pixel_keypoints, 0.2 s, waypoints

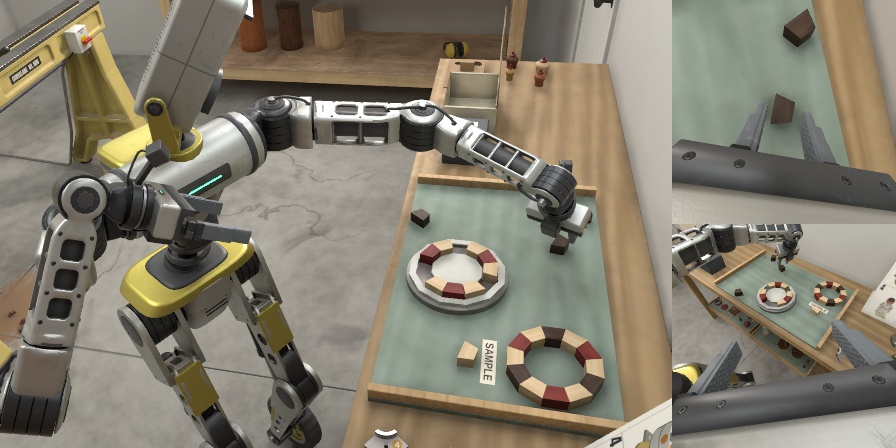R -162 -5 920, 81 15 56, 49 35 -80, 110. L 469 18 1291, 36 41 83, 78 35 -51, 40. Base. Camera 925, -7 -78 -63

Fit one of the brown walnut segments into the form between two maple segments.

R312474500 L719479506736523506709508506 B500500500
